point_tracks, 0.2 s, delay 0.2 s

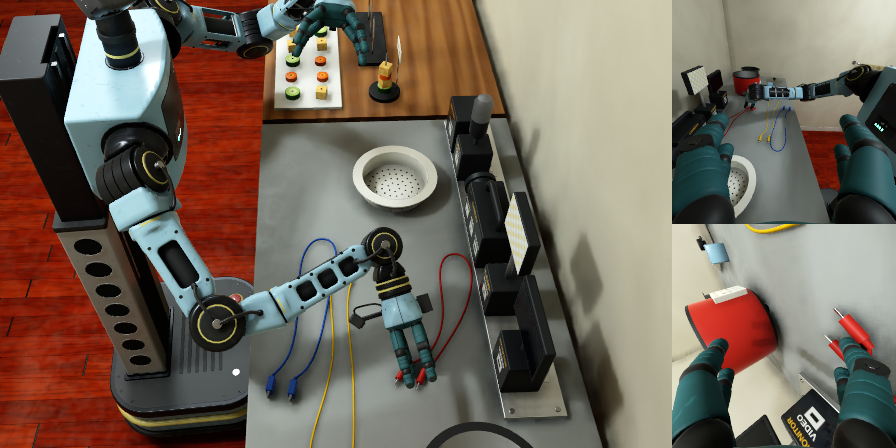R 144 251 1154, 30 95 -10, 13 7 99, 112, tips 19 -66 131, 19 66 131, -19 66 131, -19 -66 131. L -10 -343 1327, -8 89 -45, -99 -11 -5, 112, tips 19 66 131, 19 -66 131, -19 -66 131, -19 66 131. Base. Camera 1981, 0 -64 -77
0: (397.6, 302.3, 1.166)
1: (418.8, 376.1, 1.089)
2: (419.4, 364.5, 1.219)
3: (0.019, -0.066, 0.131)
4: (0.019, 0.066, 0.131)
5: (-0.019, 0.066, 0.131)
6: (-0.019, -0.066, 0.131)
10: (334.6, 2.7, 1.381)
11: (296.3, 43.9, 1.324)
12: (363.0, 52.1, 1.330)
13: (0.019, 0.066, 0.131)
14: (0.019, -0.066, 0.131)
15: (-0.019, -0.066, 0.131)
16: (-0.019, 0.066, 0.131)
base: (0.000, 0.000, 0.000)

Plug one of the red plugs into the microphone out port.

0: (374.4, 299.1, 1.175)
1: (380.5, 375.6, 1.104)
2: (408.6, 357.9, 1.221)
10: (334.5, 2.7, 1.381)
11: (296.3, 43.9, 1.324)
12: (363.0, 52.1, 1.330)
